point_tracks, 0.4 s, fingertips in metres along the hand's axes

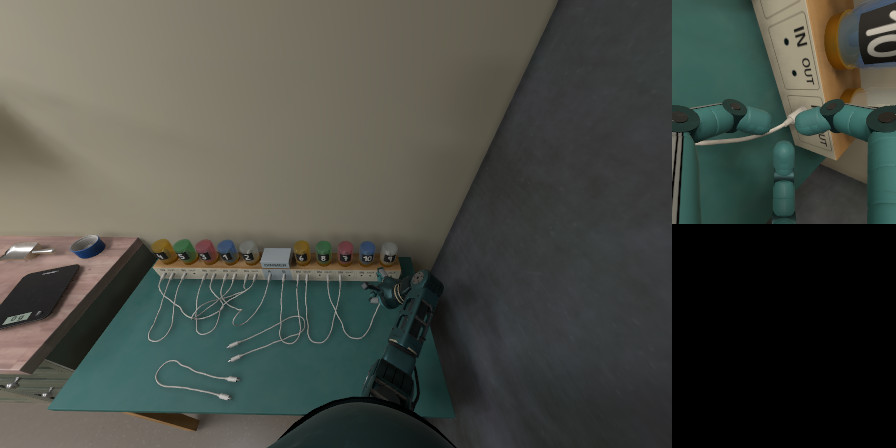R 161 219 831, -13 3 99, 72 -69 11, 22, tips 0 -20 136, 16 9 136, -17 10 137. Base. Head 17 43. Camera 801, 0 -73 -68
0: (391.9, 292.3, 0.712)
1: (375.5, 287.6, 0.829)
2: (383.6, 279.2, 0.834)
3 thumb: (0.000, -0.020, 0.136)
4 index: (0.016, 0.009, 0.136)
5 middle: (-0.017, 0.010, 0.137)
base: (0.000, 0.000, 0.000)
head: (0.300, 0.748)

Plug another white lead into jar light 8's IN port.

0: (386.4, 294.0, 0.713)
1: (366.9, 288.2, 0.825)
2: (372.7, 277.8, 0.830)
head: (0.298, 0.748)
